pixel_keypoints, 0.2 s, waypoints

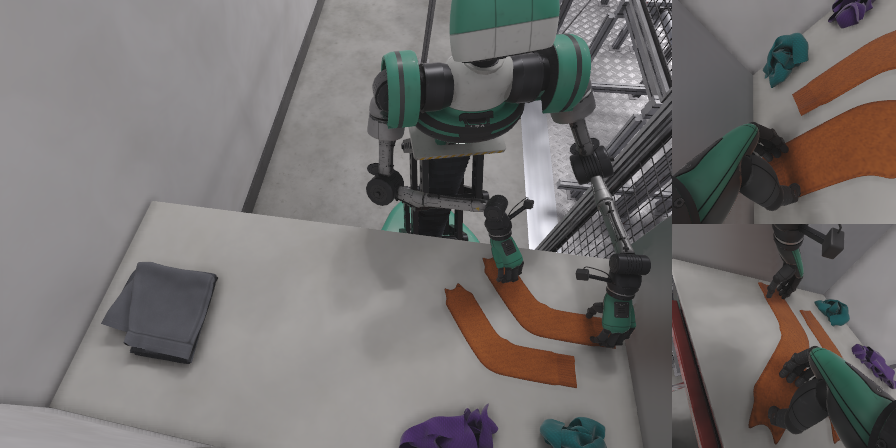R 504 127 1131, 9 49 87, 40 78 -48, 44, tips 15 18 124, 21 76 125, 4 76 125, -13 77 121, -27 79 109. L 707 283 1032, 8 48 87, 6 -88 48, 48, tips 15 -16 124, 21 -78 126, 4 -78 125, -13 -79 122, -28 -81 109. Base. Camera 1950, -8 -49 -87

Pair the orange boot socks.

R677536503659550501670573505t500500500i500499500r500500500l500500500 L778634504750631505757672501t500500500i500499500m500500500r500499500l500499500 B500500500
